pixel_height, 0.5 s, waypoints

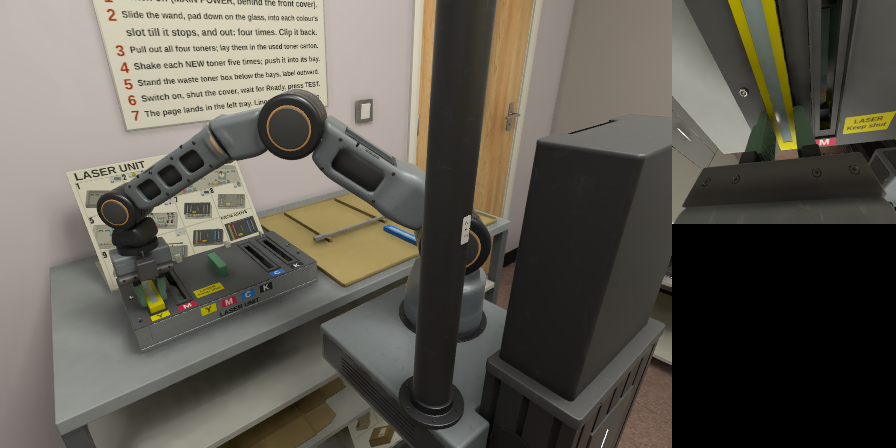R -378 417 631, 0 100 0, 81 0 59, 25. Base. Camera 495, -1 40 91, 100 4 0

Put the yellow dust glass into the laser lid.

R151294078500500500515 B500500500
